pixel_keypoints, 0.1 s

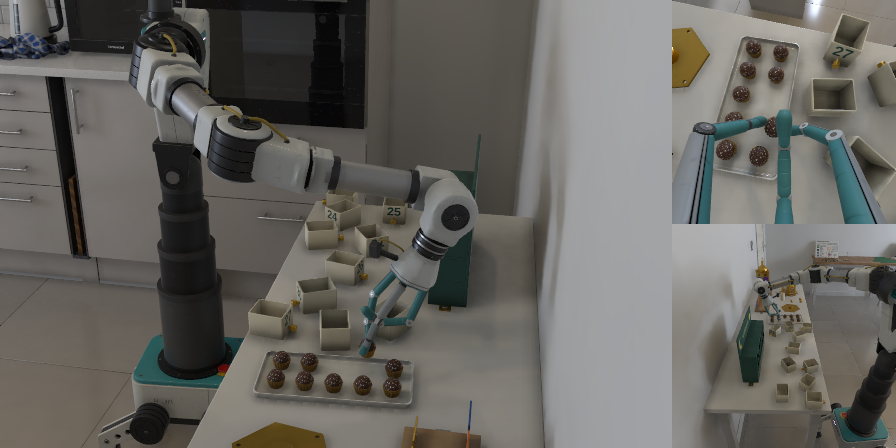R 64 213 1516, -44 82 37, 40 -19 90, 42, tips 0 -36 199, 3 2 198, 37 -21 137. Base. Camera 879, 0 -91 -42

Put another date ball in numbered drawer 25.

R566552531529634535542622530t500507499i497491497m500500500 B500500500
